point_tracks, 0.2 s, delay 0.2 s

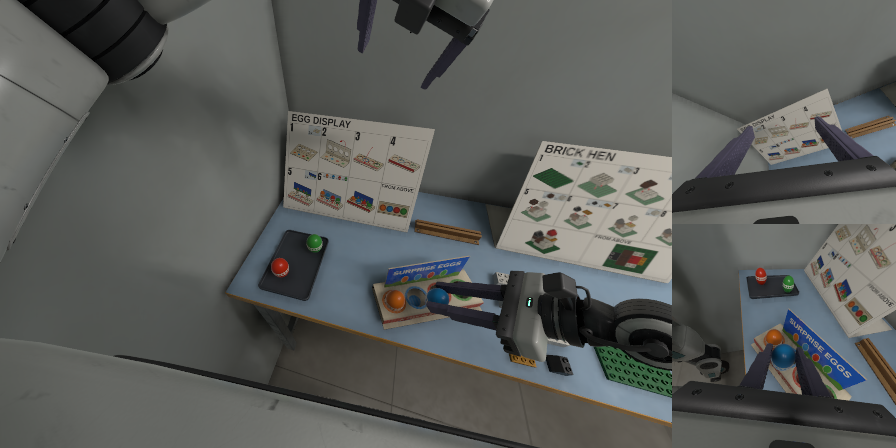R 214 152 466, -60 10 79, 58 -63 52, 42. L 101 -271 370, 1 -10 99, 88 48 4, 112. Base. Head 10 50. Camera 561, 0 -64 -77
0: (508.0, 307.7, 0.371)
1: (432.7, 308.6, 0.450)
2: (442.8, 284.9, 0.482)
10: (423.8, -8.1, 0.251)
11: (430.2, 79.1, 0.373)
12: (360.9, 38.4, 0.368)
base: (0.000, 0.000, 0.000)
head: (0.180, 0.875)

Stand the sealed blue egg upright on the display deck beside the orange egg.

0: (490.1, 299.1, 0.398)
1: (422.2, 300.9, 0.477)
2: (432.0, 279.8, 0.508)
head: (0.180, 0.873)
